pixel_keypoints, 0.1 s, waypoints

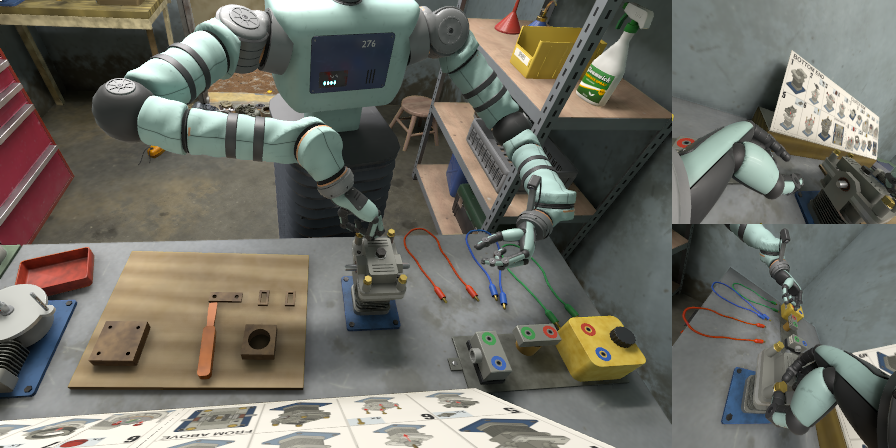R 44 22 705, -7 69 72, 89 38 -27, 7, tips 15 25 90, 15 55 92, 6 36 59. L 281 56 693, -98 20 9, -9 -72 69, 12, tips 13 -22 104, 13 -56 105, 5 -37 62. Base. Camera 678, 6 -69 -72

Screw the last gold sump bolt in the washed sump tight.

R531445499517516491528514507t500502500i501498500m500500503 L711524500644535498649550503t500500500i500500500m500500500 B500500500
